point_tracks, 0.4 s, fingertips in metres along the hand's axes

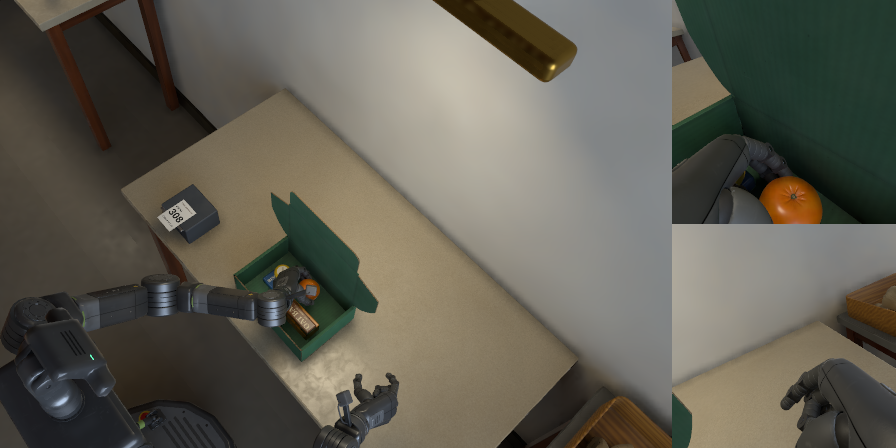R 89 350 1391, -7 -40 92, 100 -2 7, 35, tips 16 11 125, 15 79 126, 6 43 74, -10 41 66, -21 39 59. L -77 177 1669, 44 35 83, 21 85 -48, 56, tips 16 -9 124, 24 -79 125, 6 -81 125, -10 -42 56, -22 -42 51. Base. Camera 1568, 6 -50 -86
0: (381.6, 413.1, 1.281)
1: (362.1, 377.6, 1.389)
2: (386.1, 376.7, 1.393)
3 thumb: (0.016, 0.011, 0.125)
4 index: (0.015, 0.079, 0.126)
5 middle: (0.006, 0.043, 0.074)
6 ring: (-0.010, 0.041, 0.066)
7 little: (-0.021, 0.039, 0.059)
10: (284.3, 275.5, 1.570)
11: (309.2, 300.7, 1.651)
12: (304.1, 275.6, 1.687)
13 thumb: (0.016, -0.009, 0.124)
14 index: (0.024, -0.079, 0.125)
15 middle: (0.006, -0.081, 0.125)
16 ring: (-0.010, -0.042, 0.056)
17 little: (-0.022, -0.042, 0.051)
base: (0.000, 0.000, 0.000)

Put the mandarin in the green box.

0: (371.8, 356.3, 1.251)
1: (350.1, 331.1, 1.362)
2: (372.2, 327.5, 1.367)
3 thumb: (0.014, 0.013, 0.125)
4 index: (0.015, 0.076, 0.126)
5 middle: (0.006, 0.044, 0.074)
10: (284.3, 275.7, 1.572)
11: (309.7, 303.1, 1.650)
12: (303.6, 273.6, 1.692)
13 thumb: (0.016, -0.002, 0.124)
14 index: (0.024, -0.090, 0.125)
15 middle: (0.006, -0.090, 0.125)
16 ring: (-0.010, -0.042, 0.059)
17 little: (-0.021, -0.040, 0.053)
